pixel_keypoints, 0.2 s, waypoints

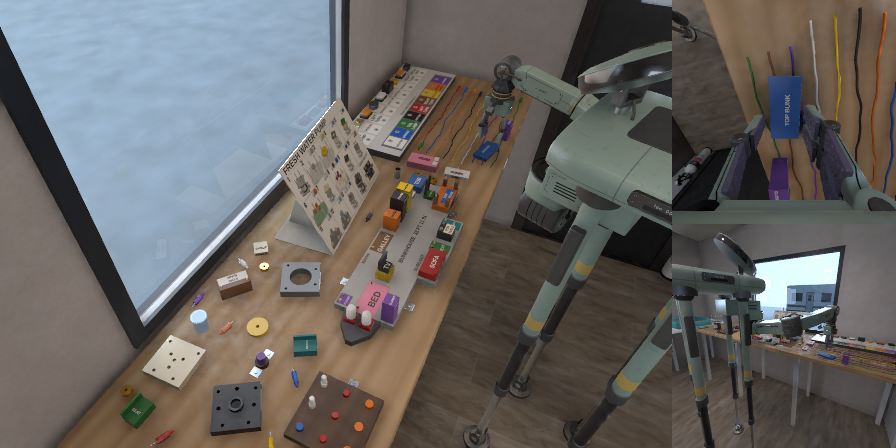R 549 -316 1697, 0 73 68, -77 -43 46, 49. Base. Camera 1814, 0 -73 -69

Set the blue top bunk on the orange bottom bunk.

R659322503663374502642362505 B500500500
